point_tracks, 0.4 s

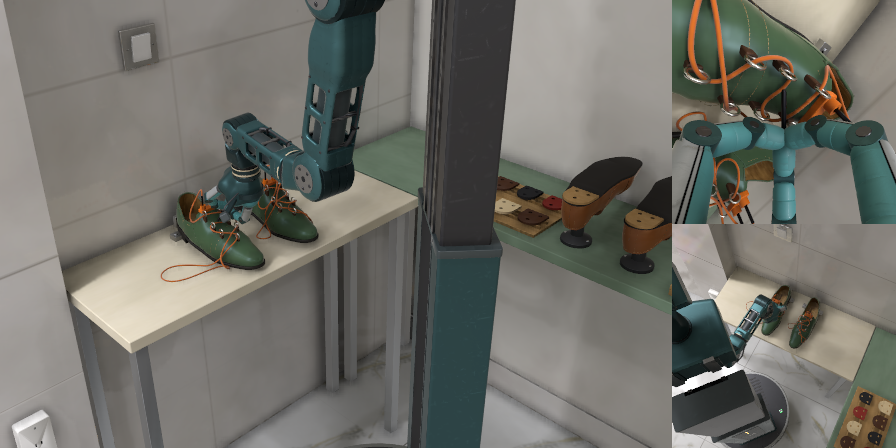R -248 -38 1765, -43 38 82, -55 -83 10, 0, tips 0 -7 138, 7 4 138, -7 4 136. Base. Camera 934, -1 -87 -49
0: (242.0, 183.3, 1.667)
1: (226.8, 209.8, 1.764)
2: (222.0, 202.4, 1.766)
3: (0.000, -0.007, 0.138)
4: (0.007, 0.004, 0.138)
5: (-0.007, 0.004, 0.136)
base: (0.000, 0.000, 0.000)

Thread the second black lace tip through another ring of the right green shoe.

0: (240.5, 184.0, 1.668)
1: (225.4, 209.8, 1.766)
2: (220.7, 202.2, 1.769)
3: (0.000, 0.002, 0.131)
4: (-0.004, -0.002, 0.129)
5: (0.002, -0.001, 0.129)
